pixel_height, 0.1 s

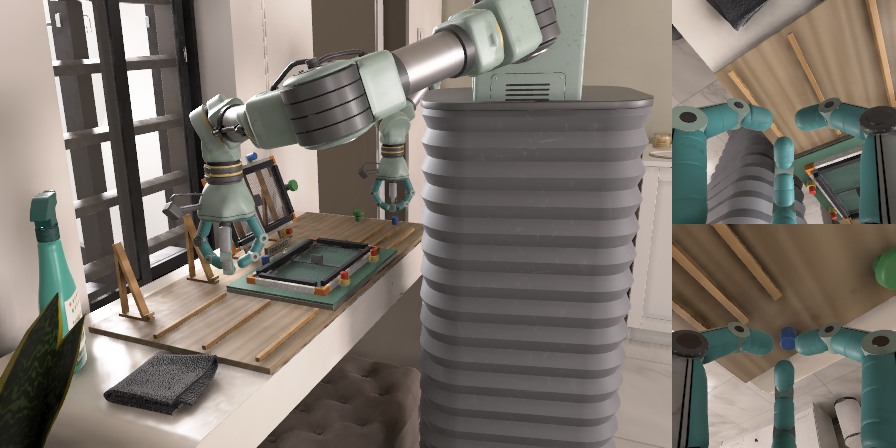R 140 452 1644, 0 100 0, 7 0 100, 21, tips 0 -19 133, 16 10 132, -16 9 132. L -183 360 976, 0 100 0, -90 0 44, 22, tips 0 19 133, 16 -10 133, -17 -10 133. Base. Camera 504, -1 28 96, 100 3 0

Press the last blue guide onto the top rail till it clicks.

R394213039500500500499t500500500i500500500m500500500 L230269144500500500500t500500500i500500500m500500500 B500500500
